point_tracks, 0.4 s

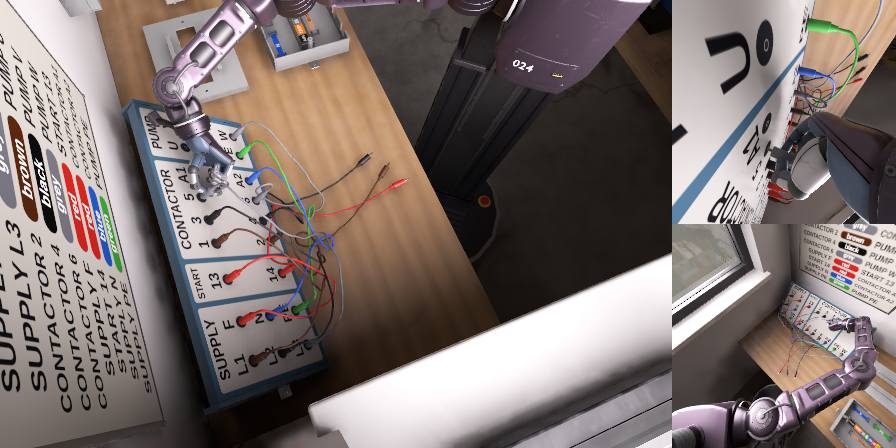R -241 -51 847, -12 99 -4, 69 11 72, 1, tips 14 30 90, 15 49 92, 5 38 53, -8 37 47, -18 35 43. Base. Camera 958, 4 -34 -94
0: (214.4, 132.5, 0.852)
1: (201.3, 194.7, 0.839)
2: (211.3, 196.4, 0.854)
3: (0.014, 0.030, 0.090)
4: (0.015, 0.049, 0.092)
5: (0.005, 0.038, 0.053)
6: (-0.008, 0.037, 0.047)
7: (-0.018, 0.035, 0.043)
base: (0.000, 0.000, 0.000)

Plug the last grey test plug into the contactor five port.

0: (206.7, 137.3, 0.856)
1: (192.6, 199.2, 0.847)
2: (202.1, 200.7, 0.862)
3: (0.019, 0.054, 0.071)
4: (0.022, 0.024, 0.070)
6: (-0.008, 0.037, 0.046)
